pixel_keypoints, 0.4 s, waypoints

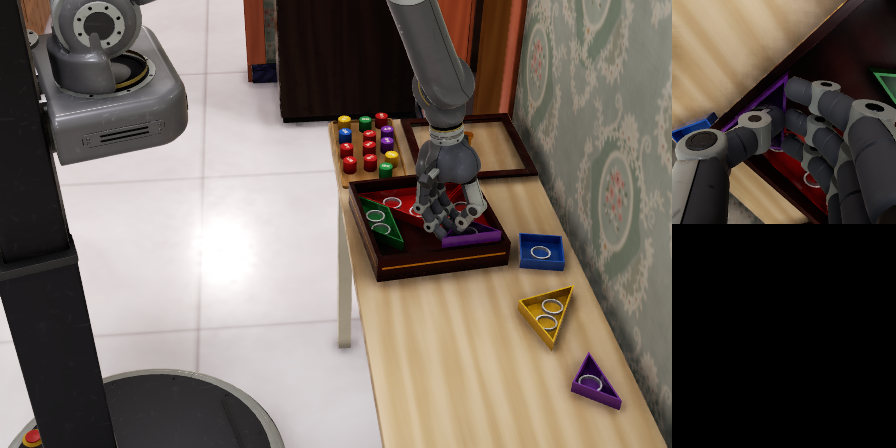R 217 -3 1743, 13 85 52, -82 -20 53, 0, tips 0 -11 175, 30 9 177, 0 9 177, -30 9 177. Base. Camera 1814, 0 -80 -60

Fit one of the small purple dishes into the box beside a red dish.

R610431510620516509608512511t500526485i500486493m500485493r500485493
